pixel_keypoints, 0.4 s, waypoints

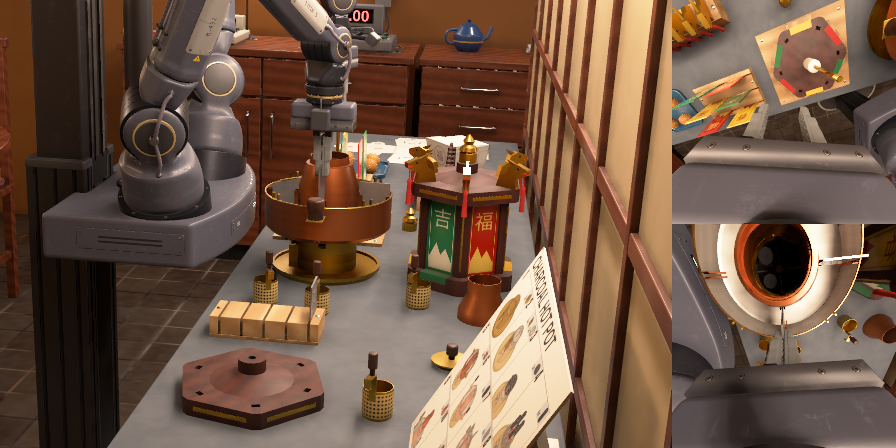R -25 -99 1861, -4 96 28, 99 8 -14, 1. L -2 -268 2285, -3 96 28, -52 23 -82, 44. Base. Camera 651, 4 -96 -28

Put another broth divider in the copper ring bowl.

R486355507480452507489453507 L500235500 B500500500
